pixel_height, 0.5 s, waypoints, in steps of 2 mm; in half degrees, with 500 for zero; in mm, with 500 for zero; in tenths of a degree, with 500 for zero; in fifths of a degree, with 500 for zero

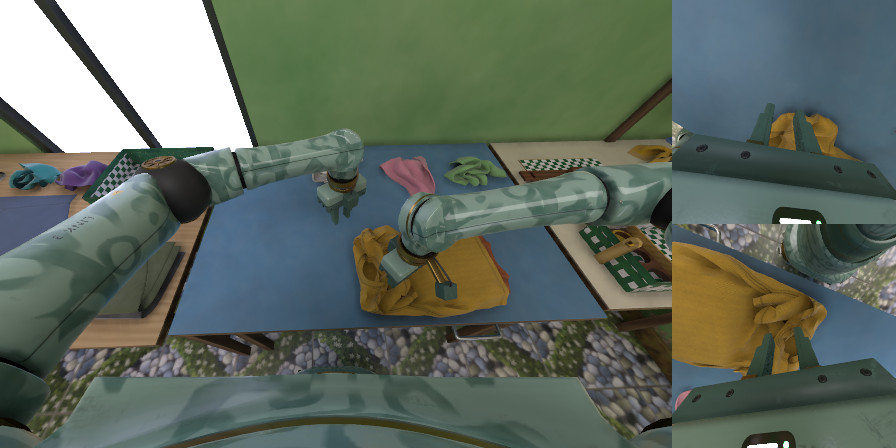R 140 476 194, 0 100 -1, -82 -1 -57, 28. L 13 480 370, -1 100 -1, 82 1 57, 28. Base. Head 0 54. Camera 1369, 0 81 58, 100 0 0

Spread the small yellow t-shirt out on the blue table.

R384298436500556499500 L357222436500555500500 B500500500
